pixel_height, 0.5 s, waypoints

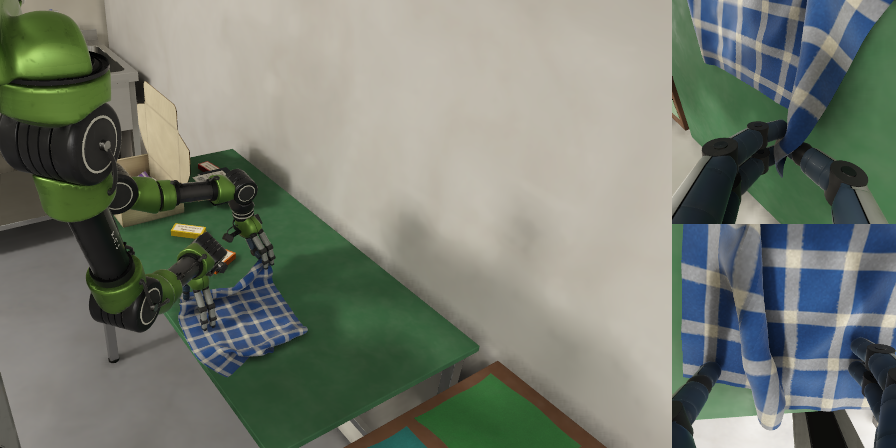R -277 1055 1250, 0 100 0, 59 0 -81, 116, tips 0 -66 145, 12 67 147, -12 66 147. L -110 999 1406, 51 79 -34, -48 59 65, 0, tips 0 2 145, 12 -5 147, -12 -2 147. Base. Camera 1071, 4 52 85, 100 -9 0

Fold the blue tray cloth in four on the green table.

R196303033500500500435t500539501i500470502m500470502 L266261072500500500500t500472481i500525487m500523486 B500500500
